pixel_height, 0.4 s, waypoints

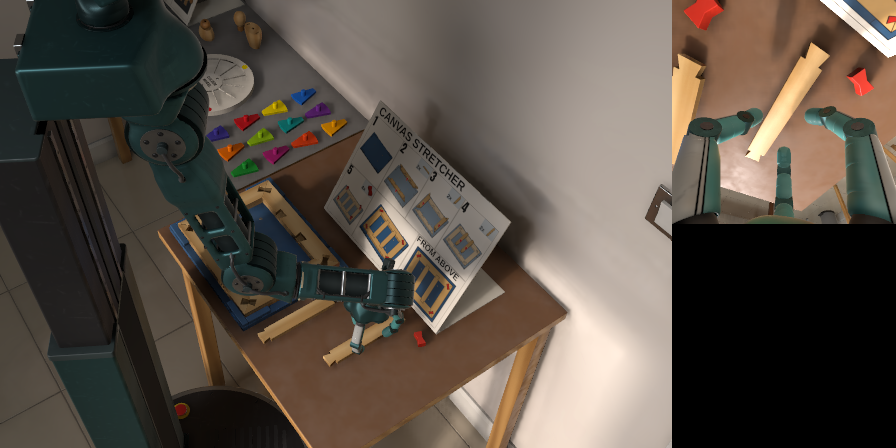R 70 1415 906, 0 100 0, 56 0 -83, 58, tips 0 -37 153, 32 18 152, -32 19 152. Base. Camera 1457, 0 76 64, 100 0 0

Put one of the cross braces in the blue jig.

R366339013499499500501t500500500i500500500m500500500 B500500500
